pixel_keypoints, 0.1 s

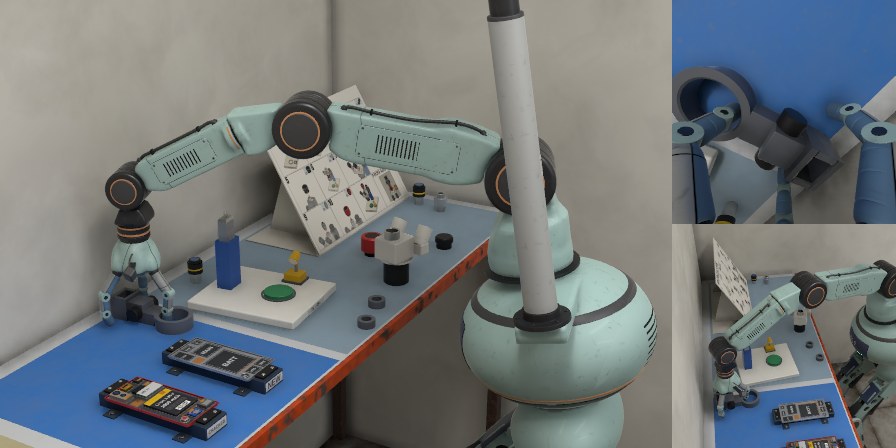R -370 164 2068, 1 93 36, -89 -16 42, 104, tips 0 -59 147, 52 30 146, -53 30 147. Base. Camera 1683, -1 -93 -37

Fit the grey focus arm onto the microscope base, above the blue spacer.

R300541500330636501280619499t500503500i495497500m504498500 B500500500
